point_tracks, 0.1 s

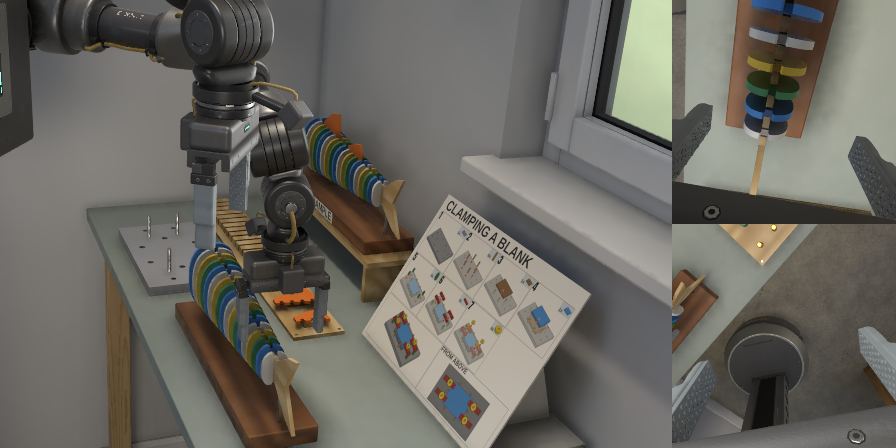R -126 -7 1066, -7 93 37, -19 35 -92, 110. L -81 154 1429, -6 93 37, 93 -8 35, 106. Base. Camera 835, 7 -93 -37
0: (224.2, 111.8, 1.022)
1: (238.2, 197.7, 1.126)
2: (202.8, 238.2, 1.006)
10: (283.6, 253.0, 1.385)
11: (319.9, 321.8, 1.452)
12: (239.3, 331.8, 1.407)
base: (0.000, 0.000, 0.000)

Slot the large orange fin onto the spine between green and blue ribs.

0: (224.8, 111.3, 1.023)
1: (238.8, 197.3, 1.127)
2: (203.5, 237.5, 1.007)
10: (296.9, 232.1, 1.430)
11: (331.5, 301.0, 1.495)
12: (252.7, 307.8, 1.455)
